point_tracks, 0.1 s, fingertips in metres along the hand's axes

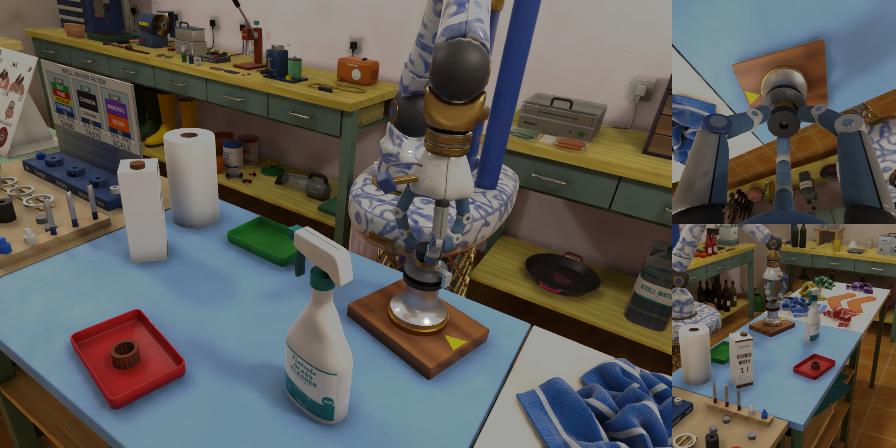R 137 34 703, -6 89 46, 7 -46 89, 36, tips 0 -25 146, 22 13 146, -24 13 146. Base. Camera 502, 6 -88 -47
0: (441.3, 169.4, 0.648)
1: (430.4, 256.0, 0.679)
2: (426.3, 236.9, 0.728)
3 thumb: (0.000, -0.025, 0.146)
4 index: (0.022, 0.013, 0.146)
5 middle: (-0.024, 0.013, 0.146)
base: (0.000, 0.000, 0.000)

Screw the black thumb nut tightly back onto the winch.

0: (440.8, 169.4, 0.649)
1: (437.5, 256.2, 0.680)
2: (419.0, 236.3, 0.729)
3 thumb: (0.000, -0.026, 0.145)
4 index: (0.024, 0.015, 0.146)
5 middle: (-0.024, 0.014, 0.146)
